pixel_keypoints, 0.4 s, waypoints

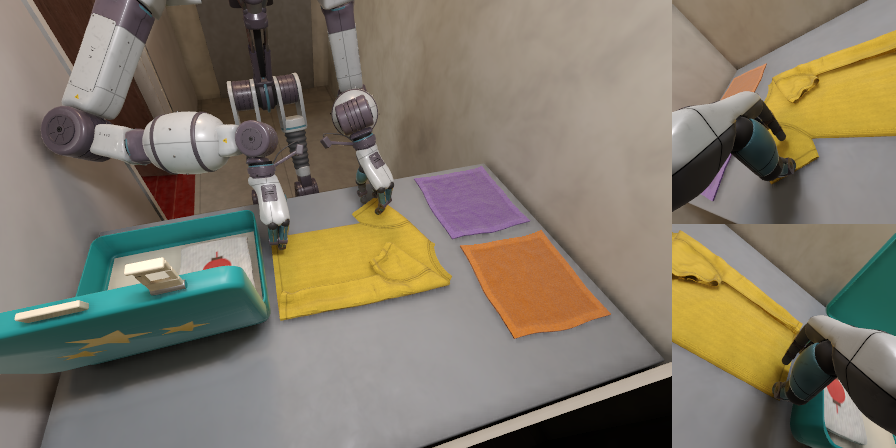R -150 32 813, -7 66 75, 24 74 -63, 21, tips 21 29 153, 23 87 155, 9 54 93. L 103 -60 901, -2 64 76, -66 -58 47, 22, tips 21 -28 153, 22 -87 155, 9 -54 92. Base. Camera 690, 2 -65 -76

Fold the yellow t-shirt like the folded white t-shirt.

R439470513442506514444527509t500500500i500500500m500500500 L538421510530463507537472512t500500500i500500500m500501500
